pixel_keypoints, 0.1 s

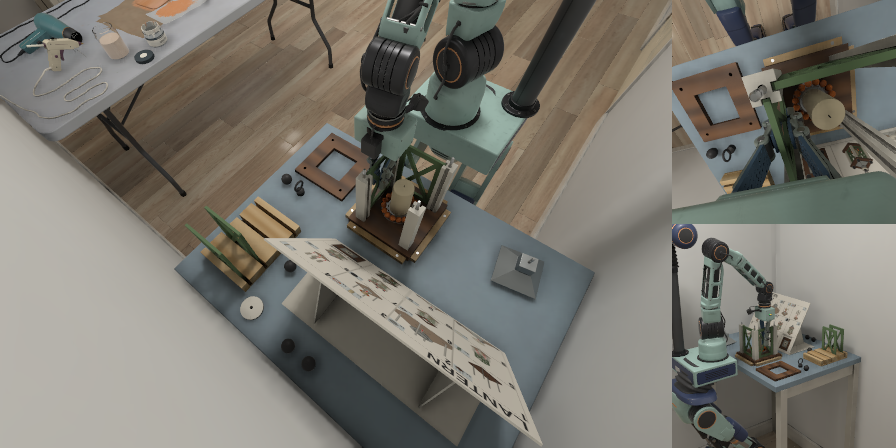R 97 -101 716, 6 45 89, 78 53 -33, 12. Base. Camera 698, -6 -46 -88

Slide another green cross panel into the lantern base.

R546376500535425501549437498 B500500500
